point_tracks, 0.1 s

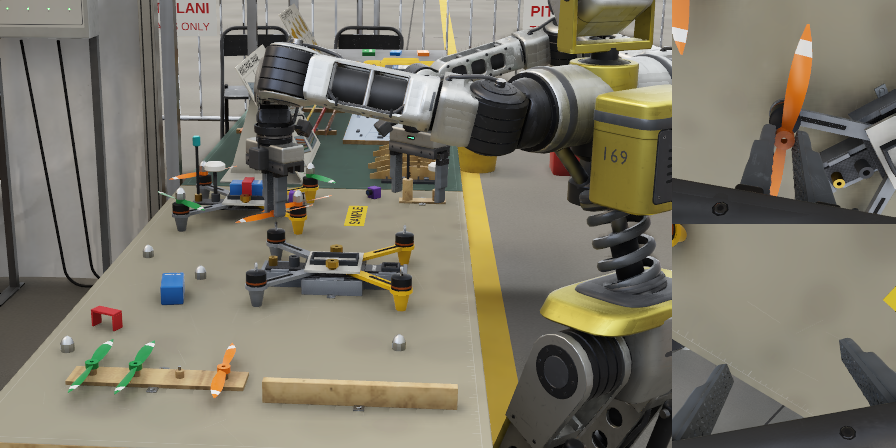R 155 -63 2076, -1 96 29, -71 -21 67, 96. L -108 -28 1946, -1 96 27, 64 21 -73, 17. Base. Camera 619, 0 -96 -28
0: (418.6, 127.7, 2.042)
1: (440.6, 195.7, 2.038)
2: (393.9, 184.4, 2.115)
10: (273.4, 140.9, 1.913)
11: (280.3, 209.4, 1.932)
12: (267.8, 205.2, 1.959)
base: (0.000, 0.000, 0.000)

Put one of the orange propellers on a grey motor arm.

0: (418.7, 127.7, 2.042)
1: (440.7, 195.7, 2.038)
2: (393.9, 184.4, 2.115)
10: (273.6, 147.0, 1.915)
11: (277.5, 214.4, 1.941)
12: (270.7, 212.1, 1.956)
